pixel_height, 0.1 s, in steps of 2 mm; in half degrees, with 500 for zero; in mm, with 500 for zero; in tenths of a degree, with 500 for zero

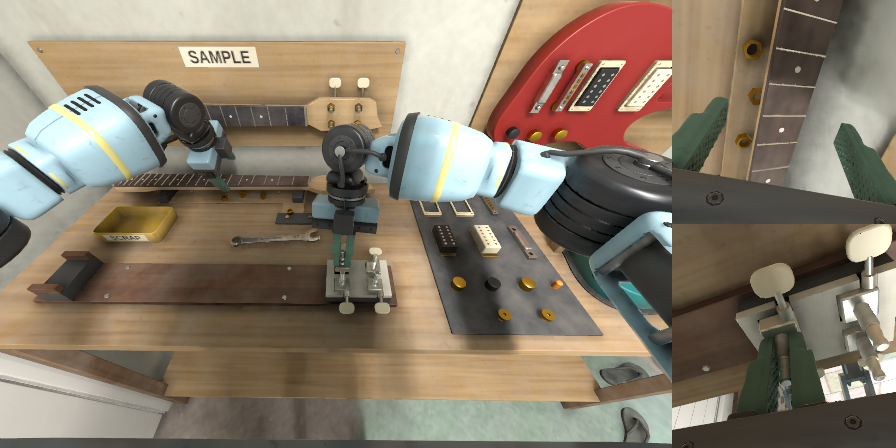R 13 378 268, -4 94 -34, 99 0 -12, 10. L -284 349 525, 0 91 41, 1 -41 91, 85. Base. Camera 1296, 0 72 69, 100 0 0

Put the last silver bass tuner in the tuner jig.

R341258460500500500490 L226170473 B500500500
